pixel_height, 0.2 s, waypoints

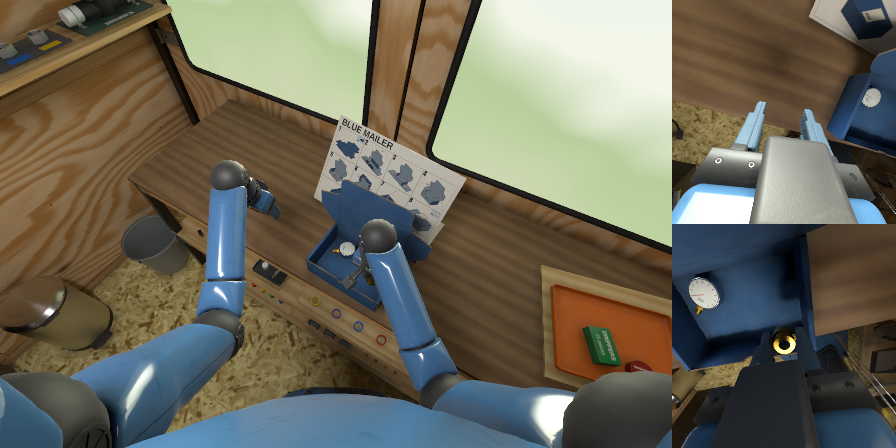R 98 754 338, 5 100 5, 82 -1 -57, 32. L -194 696 516, 15 94 31, 91 0 -42, 50. Base. Head 0 56. Camera 860, 0 83 56, 100 0 0

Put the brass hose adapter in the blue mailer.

R365282058500499501484 L266209164 B500500500
